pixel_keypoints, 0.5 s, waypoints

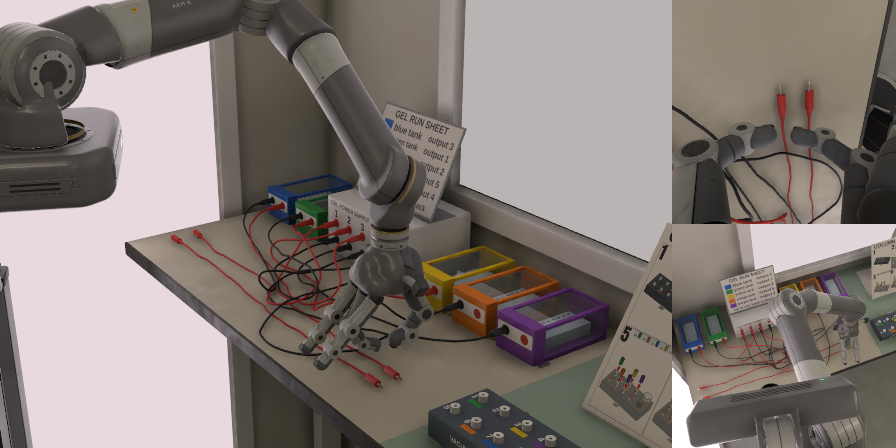R 77 194 1604, -3 94 34, -90 13 -42, 14, tips 0 -20 158, 30 124 157, 0 17 160, -30 122 160. Base. Camera 1590, -1 -93 -36

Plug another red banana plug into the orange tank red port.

R548612509556711509535716509t500500501i500499500m500500500r500504496 B500500500
